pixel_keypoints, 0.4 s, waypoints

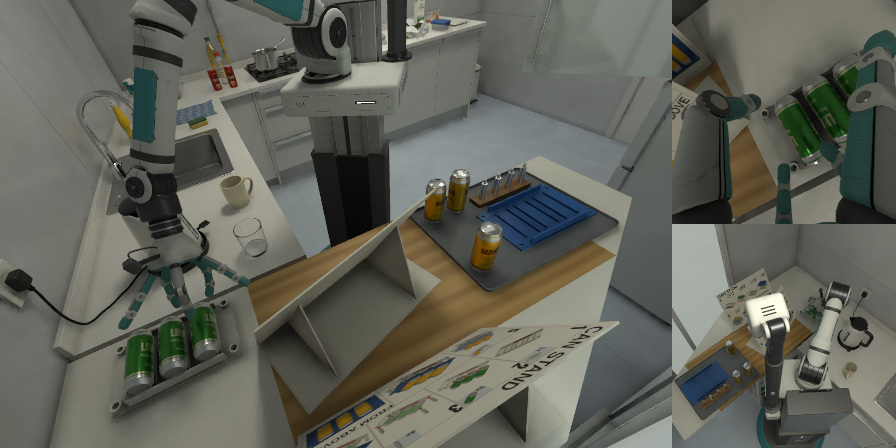R -303 165 634, 24 96 16, -37 -6 93, 95, tips 0 -55 146, 112 -36 130, 33 46 146, -33 45 146, -113 -37 129. Camera 637, -13 -73 -67

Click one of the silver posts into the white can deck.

R357478444381569483376556433t500518500i501499499m489485500r511485500l500500500
